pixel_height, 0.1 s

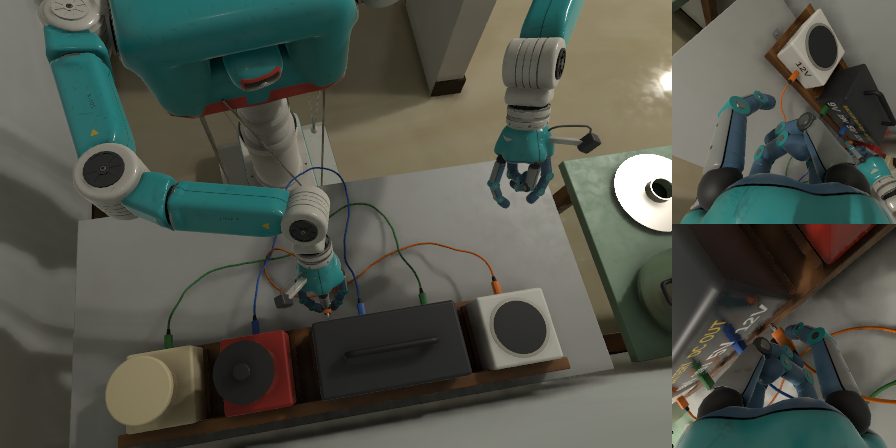R -14 776 118, 13 86 -49, -17 50 85, 0, tips 0 17 97, 11 0 123, 0 -16 70, -12 0 126. L 306 652 275, 11 75 -65, 15 -66 -74, 0, tips 0 -17 96, 21 0 123, 0 16 69, -21 0 123. Base. Camera 840, 0 94 33, 100 -1 0

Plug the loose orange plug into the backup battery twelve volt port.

R325305063t500506488i490500495m500499508r511500495 L517198188500500500501t500494489i500500500m500501508r500500500
